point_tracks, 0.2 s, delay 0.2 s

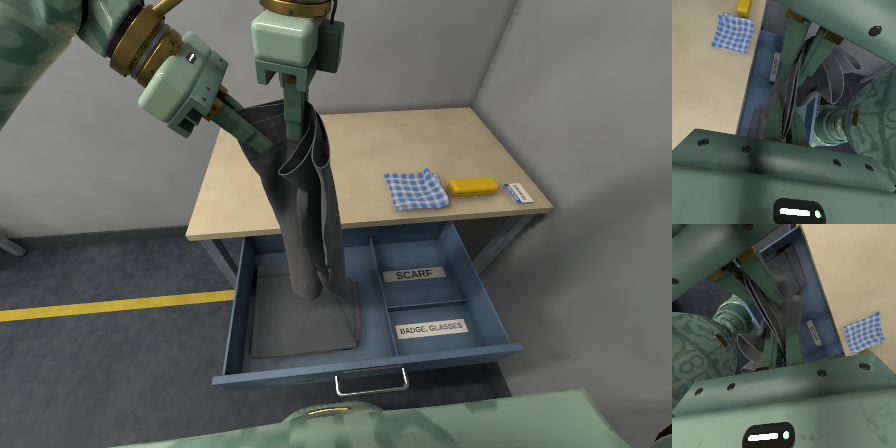R -50 -123 327, -11 61 79, 15 -77 62, 7. L -98 -111 338, 62 43 66, 9 79 -60, 7. Base. Head -6 52. Camera 1389, 0 -62 -79
0: (294.8, 7.2, 0.232)
1: (293.4, 132.4, 0.318)
2: (298.5, 121.0, 0.335)
10: (164.7, 62.9, 0.259)
11: (260.1, 145.2, 0.329)
12: (261.7, 133.0, 0.346)
base: (0.000, 0.000, 0.000)
head: (-0.100, 0.902)

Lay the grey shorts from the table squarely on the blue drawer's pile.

0: (306.4, 9.8, 0.232)
1: (290.1, 132.0, 0.317)
2: (294.4, 120.5, 0.333)
10: (162.8, 44.5, 0.247)
11: (253.7, 140.5, 0.324)
12: (255.7, 129.2, 0.339)
